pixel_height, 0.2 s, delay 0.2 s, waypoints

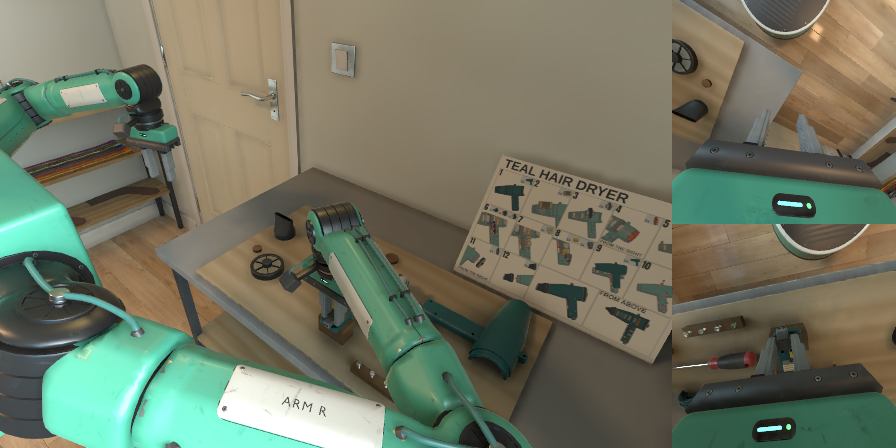R 3 565 492, 0 100 0, -77 0 64, 21. L -413 442 818, 0 100 -1, -94 0 33, 40. Base. Camera 651, 1 58 81, 100 -2 0

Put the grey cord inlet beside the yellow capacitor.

R332315080499501500496 L161172209500500500500 B500500500
